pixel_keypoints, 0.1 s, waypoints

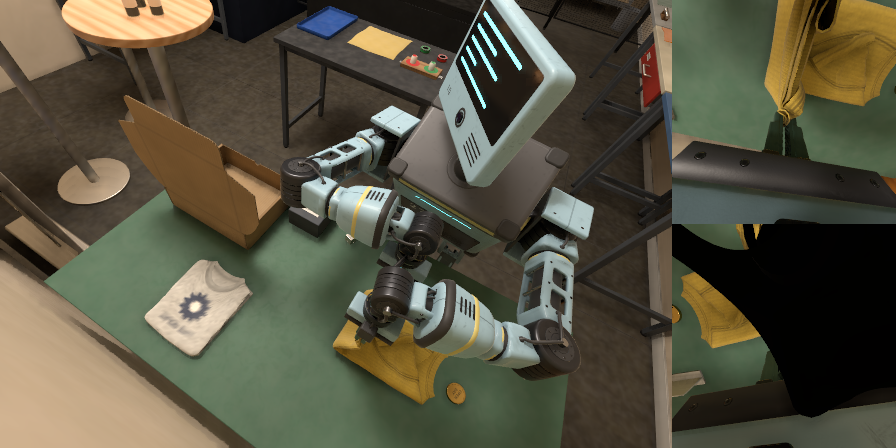R 137 155 803, -21 65 73, -85 -49 19, 4. L 60 257 721, -20 64 74, 85 48 -19, 5. Base. Camera 900, 10 -58 -81

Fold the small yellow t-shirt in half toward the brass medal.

R554536513541578513535574511 L520611517511651516504645514 B495520526
